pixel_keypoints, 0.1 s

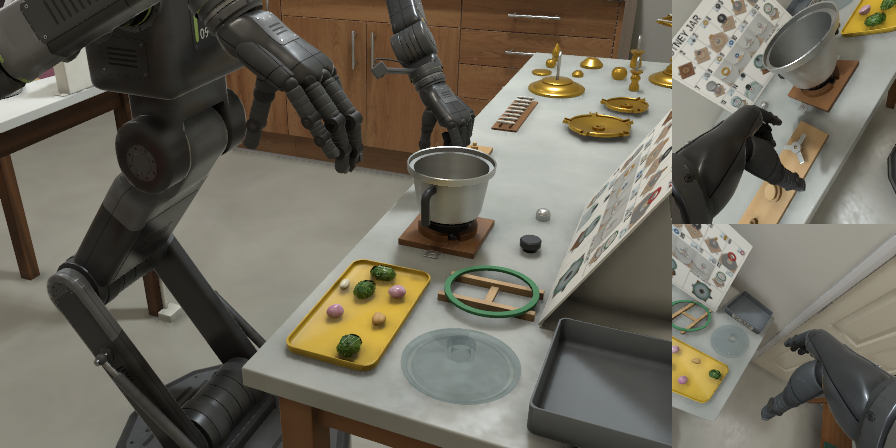R -36 -80 739, 3 89 46, 90 18 -40, 96, tips 15 -12 123, 21 106 124, 4 106 125, -13 107 122, -28 104 102. L 203 -123 1362, 3 89 45, -59 -35 72, 66, tips 15 7 124, 15 -103 124, 6 -43 74, -10 -41 66, -21 -39 59. Base. Camera 584, -3 -89 -46

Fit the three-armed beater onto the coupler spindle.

R458205500416371500515394500 L608321505593405500618421509t500487500i500512501m500500500l500500500 B500500500
